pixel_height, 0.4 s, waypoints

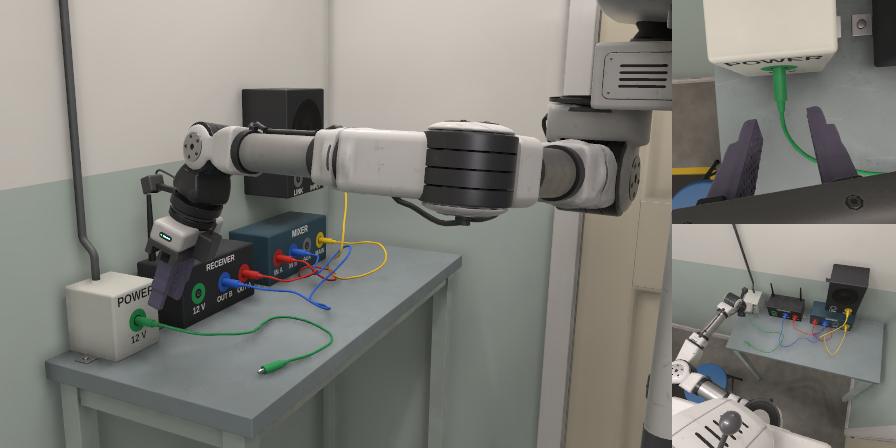R -237 302 902, -36 93 12, 32 1 95, 36. Base. Camera 398, 0 22 98, 100 0 0

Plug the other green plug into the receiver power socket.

R214290104500449499500 B500500500
